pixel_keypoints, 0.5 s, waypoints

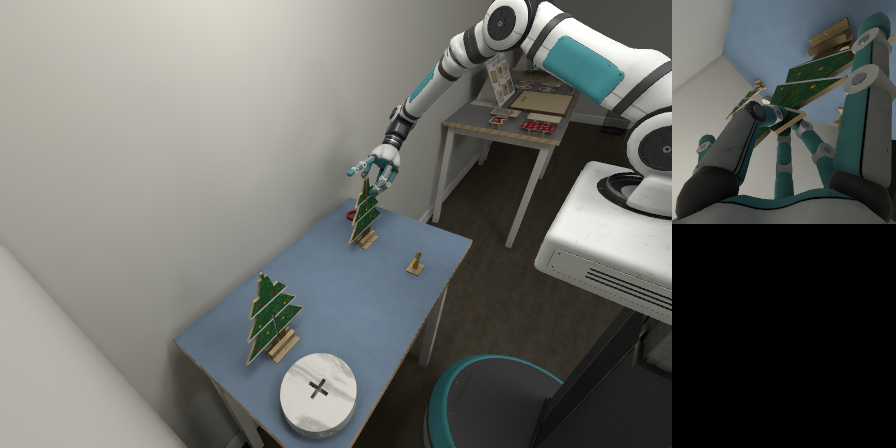R 110 -105 985, -41 91 -6, 80 33 -50, 2, tips 0 -8 145, 104 -34 137, 6 8 147, -5 8 147, -103 -34 138. Camera 702, -5 -79 -61

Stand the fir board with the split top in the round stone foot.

R550381478528431484541437472t500528475i492503505m482476476r518475476l509503505
